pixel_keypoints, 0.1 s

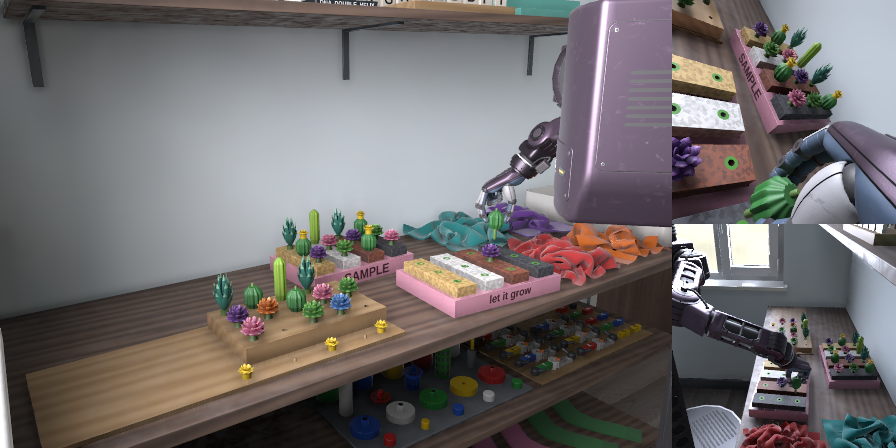R 361 -14 1250, 1 97 25, -95 -7 31, 27, tips 13 18 104, 20 58 105, 5 58 105, -9 36 47, -18 35 43. Base. Camera 1227, -2 -97 -26

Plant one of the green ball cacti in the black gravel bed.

R662418507667496509651494505t501515496i499493499m500493498r500500500l500500500 B500500500
